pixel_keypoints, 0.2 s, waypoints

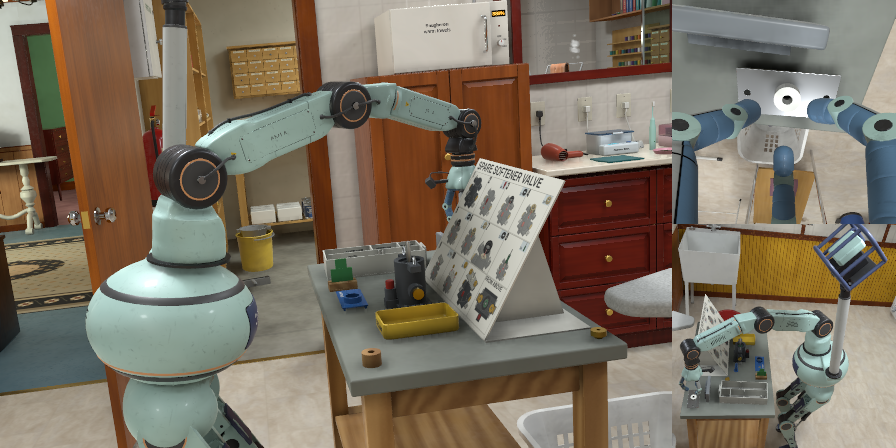R 329 -1 1745, 8 98 19, 27 -20 94, 42, tips 0 -29 146, 25 14 146, -26 14 146. Base. Camera 449, -9 -98 -19

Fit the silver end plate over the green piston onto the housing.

R627438503629511504631503504t500499499i499500500m500500499 B500500500
